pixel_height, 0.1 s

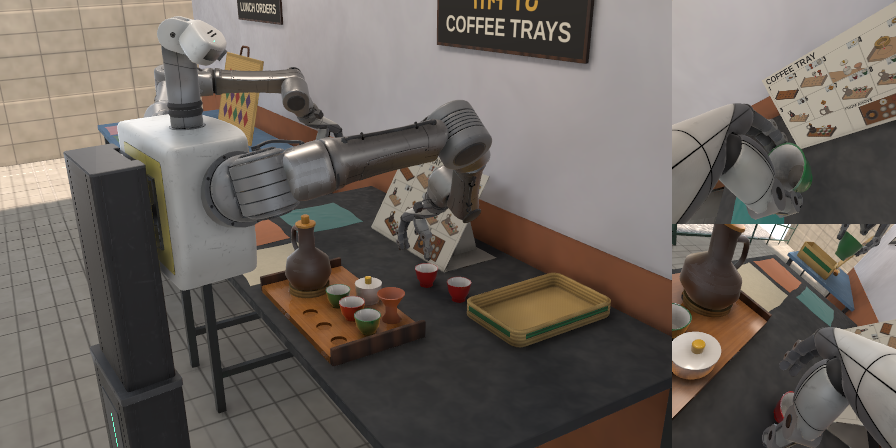R 178 689 1592, 0 100 -1, -52 1 86, 75, tips 11 5 134, 25 97 136, 6 97 135, -11 43 71. L -37 525 1915, 1 100 0, -70 1 -71, 49, tips 13 -17 134, 26 -82 136, 7 -83 136, -11 -47 60. Base. Camera 828, -1 36 93, 100 4 0

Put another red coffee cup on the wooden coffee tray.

R421245134501515498501t500500500i500500500m500500500r500500500 L330158303500500500485t502490499i499505499m500504499r500500500 B500500500
